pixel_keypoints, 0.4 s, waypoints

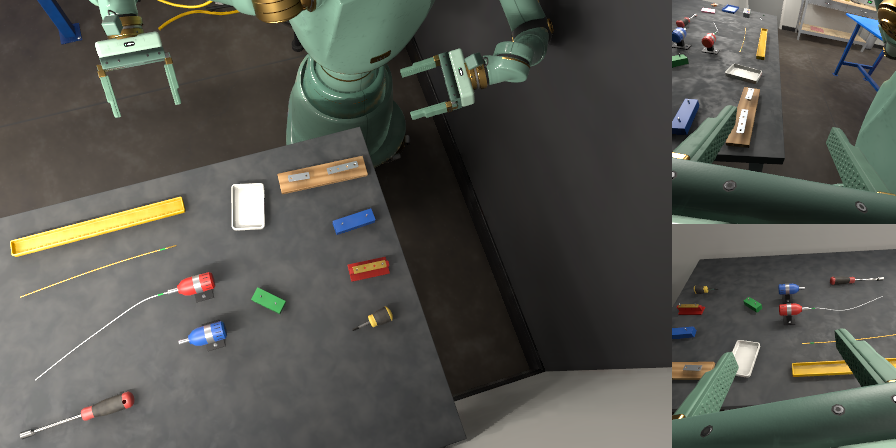R -355 -225 988, 21 95 25, -91 28 -30, 100. L 161 -278 1117, -94 24 23, -17 -94 30, 93. Camera 2029, 4 -28 -96

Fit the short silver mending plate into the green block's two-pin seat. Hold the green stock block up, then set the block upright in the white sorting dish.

R327288576367370584316386554 L603300499546298513554360517
